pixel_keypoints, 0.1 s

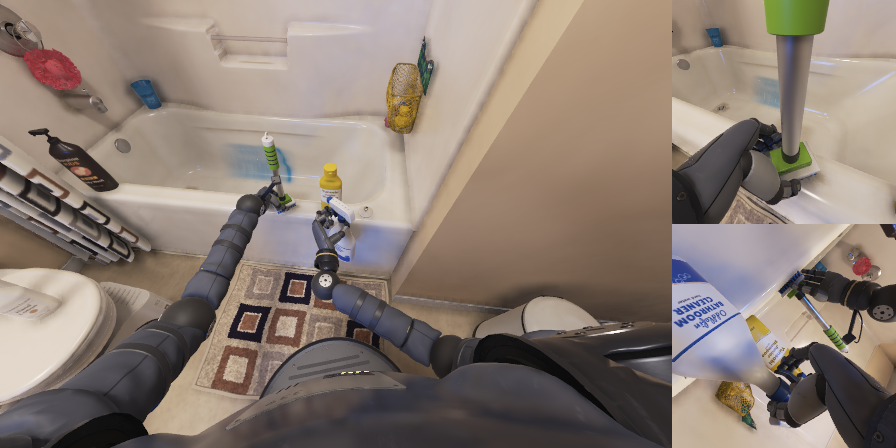R 12 -25 684, 60 -70 37, -79 -45 42, 45, tips 17 18 124, 25 76 125, 8 80 125, -10 43 56, -22 42 51. L -205 -80 844, 44 23 87, 59 65 -48, 48, tips 15 -14 124, 21 -78 125, 4 -77 126, -11 -78 121, -28 -89 109. Base. Head -10 54. Camera 1138, 0 -59 -81

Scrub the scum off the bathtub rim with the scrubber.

R478529499510491503497480495t498525494i498487497m500486497r500500499l501499500 L436453502462476504455463497t503464490i500522495m500511498r500503500l500500500 B500500500
